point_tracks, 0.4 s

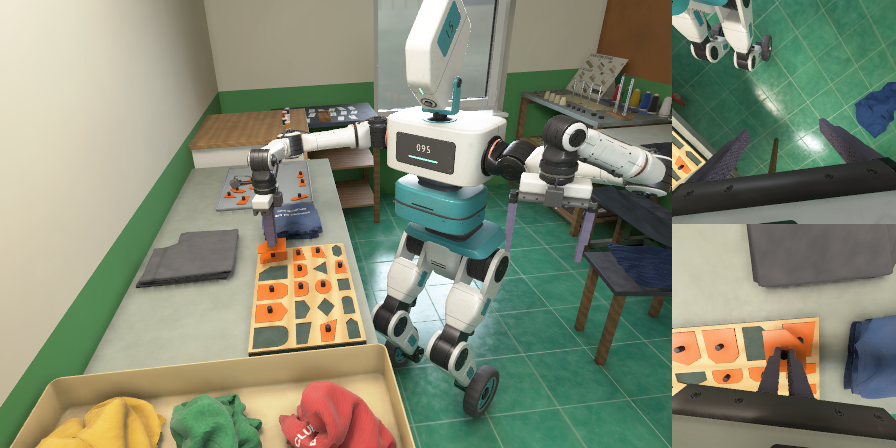R -193 52 1346, 5 88 47, 12 -47 87, 13. L 450 56 967, 5 89 46, 92 14 -37, 128. Base. Camera 1529, -4 -89 -46
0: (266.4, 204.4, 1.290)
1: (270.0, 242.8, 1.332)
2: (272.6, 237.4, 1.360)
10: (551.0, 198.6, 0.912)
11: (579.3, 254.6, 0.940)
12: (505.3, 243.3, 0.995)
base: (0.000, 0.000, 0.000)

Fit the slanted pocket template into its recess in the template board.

0: (267.0, 223.7, 1.257)
1: (270.5, 262.0, 1.301)
2: (272.9, 257.2, 1.324)
10: (551.1, 198.6, 0.913)
11: (579.3, 254.6, 0.940)
12: (505.3, 243.3, 0.995)
